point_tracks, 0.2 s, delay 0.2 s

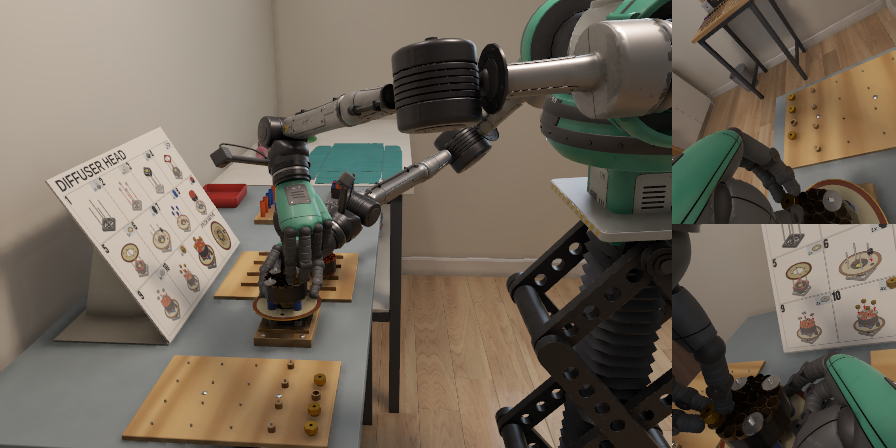R -76 109 935, -7 77 -63, -100 -2 9, 44, tips 18 6 125, 17 87 126, 6 44 72, -10 41 64, -21 39 58. L -63 75 877, 2 94 34, -30 -32 90, 7, tips 17 -35 124, 24 -56 124, 6 -58 124, -10 -42 56, -22 -42 51. Base. Camera 1296, -2 -94 -34
0: (296.3, 232.5, 1.011)
1: (307.5, 290.9, 0.932)
2: (268.5, 289.8, 0.938)
3: (0.018, 0.006, 0.125)
4: (0.017, 0.087, 0.126)
5: (0.006, 0.044, 0.072)
6: (-0.010, 0.041, 0.064)
7: (-0.021, 0.039, 0.058)
10: (290.1, 196.6, 0.836)
11: (291.6, 268.7, 0.889)
12: (295.8, 275.7, 0.865)
13: (0.017, -0.035, 0.124)
14: (0.024, -0.056, 0.124)
15: (0.006, -0.058, 0.124)
16: (-0.010, -0.042, 0.056)
17: (-0.022, -0.042, 0.051)
base: (0.000, 0.000, 0.000)

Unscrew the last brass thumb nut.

0: (296.4, 233.8, 1.012)
1: (307.8, 292.5, 0.934)
2: (268.9, 291.4, 0.940)
3: (0.015, 0.007, 0.125)
4: (0.015, 0.087, 0.126)
6: (-0.010, 0.041, 0.063)
10: (289.5, 196.7, 0.836)
11: (291.2, 269.8, 0.885)
12: (296.0, 274.7, 0.868)
13: (0.018, -0.047, 0.120)
14: (0.023, -0.051, 0.123)
15: (0.006, -0.054, 0.123)
17: (-0.021, -0.041, 0.051)
